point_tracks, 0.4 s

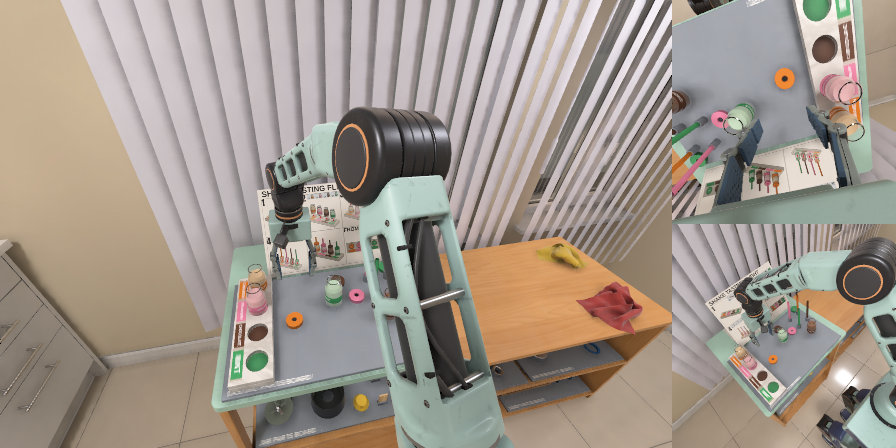R -110 125 755, -1 81 59, -99 9 -14, 74. Base. Camera 699, 0 -82 -57
0: (290.5, 234.2, 0.685)
1: (311.6, 267.2, 0.761)
2: (276.6, 271.1, 0.748)
base: (0.000, 0.000, 0.000)

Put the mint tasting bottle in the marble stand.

0: (324.9, 231.3, 0.707)
1: (342.3, 264.3, 0.781)
2: (308.8, 268.0, 0.768)
